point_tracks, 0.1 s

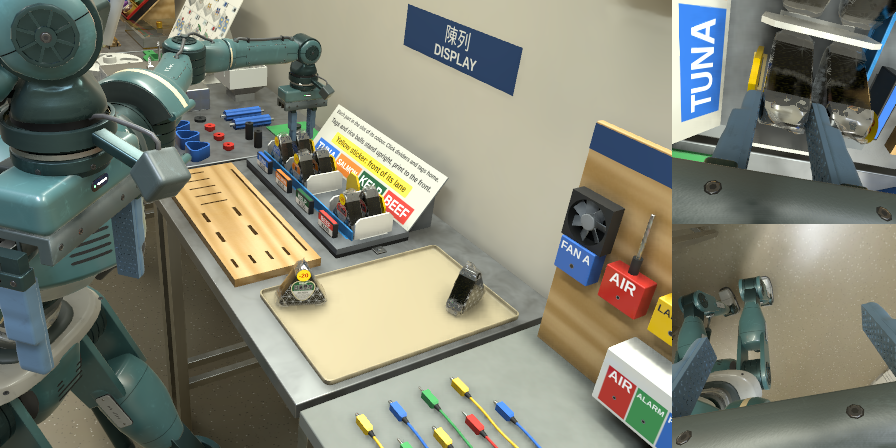R -186 60 496, -7 86 50, -27 47 -84, 110. L -85 -219 1614, -6 86 50, -87 19 -45, 35. Base. Camera 725, 7 -86 -50
0: (64.0, 156.4, 0.436)
1: (132.0, 258.0, 0.551)
2: (29.6, 358.1, 0.441)
10: (302.1, 85.6, 1.554)
11: (290.0, 134.7, 1.602)
12: (310.1, 131.7, 1.626)
base: (0.000, 0.000, 0.000)

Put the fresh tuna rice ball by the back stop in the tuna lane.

0: (63.6, 156.5, 0.436)
1: (131.8, 258.1, 0.550)
2: (29.3, 358.3, 0.441)
10: (302.0, 86.4, 1.555)
11: (290.6, 135.4, 1.603)
12: (309.5, 132.5, 1.627)
